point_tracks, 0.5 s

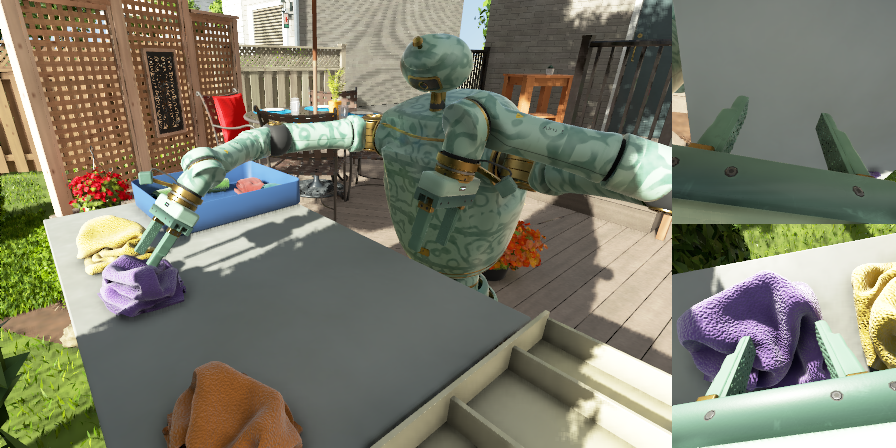R -384 62 792, -50 85 -12, -68 -31 66, 62. L 164 29 679, -23 90 37, -74 9 -66, 70. Base. Camera 1232, 1 -92 -39
0: (179.5, 203.3, 0.807)
1: (154.4, 260.5, 0.765)
2: (140.0, 246.2, 0.820)
10: (452.1, 174.5, 0.634)
11: (413.1, 242.4, 0.649)
12: (443.2, 236.4, 0.709)
base: (0.000, 0.000, 0.000)

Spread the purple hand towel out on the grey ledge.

0: (175.0, 214.9, 0.808)
1: (149.3, 272.6, 0.765)
2: (135.2, 257.4, 0.820)
10: (452.1, 174.6, 0.634)
11: (413.0, 242.5, 0.649)
12: (443.2, 236.5, 0.709)
